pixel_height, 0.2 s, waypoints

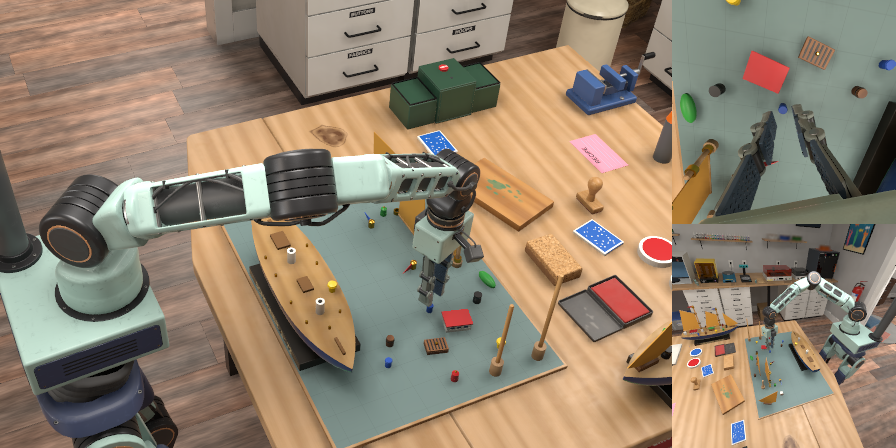R 212 1184 1077, -2 100 0, -66 -1 -75, 25. Base. Camera 1254, 2 69 73, 100 -3 0

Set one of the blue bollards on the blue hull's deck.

R431291064500500499500
